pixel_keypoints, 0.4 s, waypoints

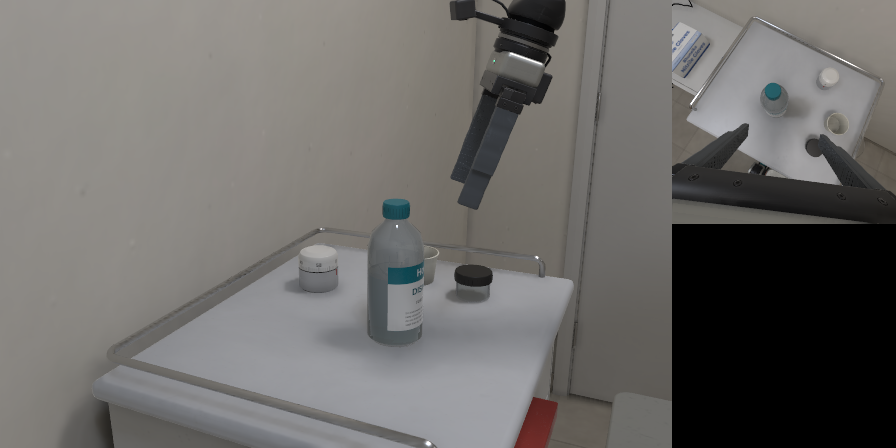R 165 -50 822, -32 90 30, 11 -28 96, 128. Camera 1307, -1 -96 -29

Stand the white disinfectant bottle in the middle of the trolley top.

R672321471637479465616434471
